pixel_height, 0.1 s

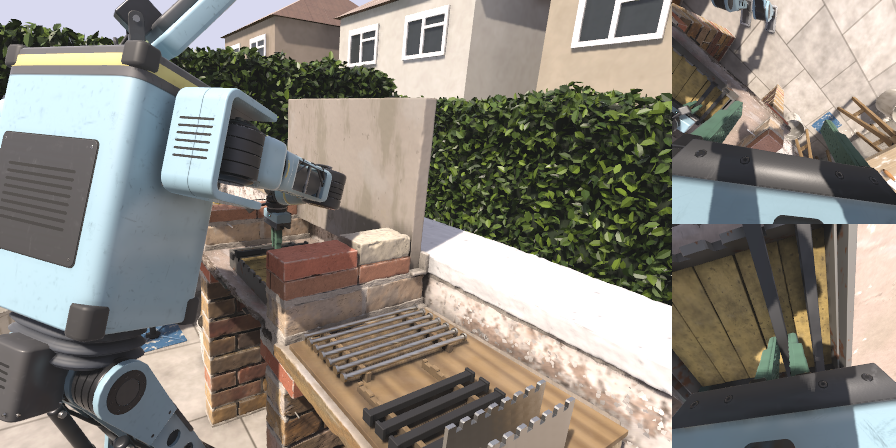R -174 426 1260, 0 100 0, -52 0 86, 14. L -563 106 1220, 0 100 0, -91 0 41, 110. Base. Camera 506, 1 26 97, 100 -5 0

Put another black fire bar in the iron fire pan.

R276246078500500500486 L142141400
